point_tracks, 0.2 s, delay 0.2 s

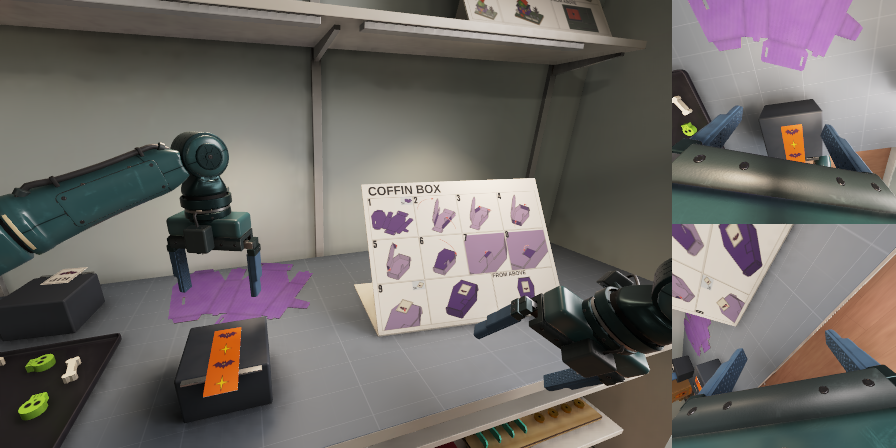R 261 188 417, -38 60 71, 81 59 -6, 110. L -190 100 475, 0 94 33, 99 3 -10, 110. Base. Head 3 19. Camera 1224, 0 -95 -32
0: (603.3, 325.3, 0.332)
1: (478.9, 326.6, 0.421)
2: (555.6, 382.6, 0.413)
10: (208.1, 214.1, 0.435)
11: (257.3, 286.5, 0.468)
12: (181.3, 282.0, 0.482)
base: (0.000, 0.000, 0.000)
head: (0.049, 0.330)

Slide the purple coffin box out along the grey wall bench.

0: (602.9, 325.1, 0.332)
1: (478.6, 326.4, 0.421)
2: (555.3, 382.4, 0.413)
10: (215.1, 225.4, 0.469)
11: (260.6, 292.3, 0.502)
12: (189.4, 288.0, 0.515)
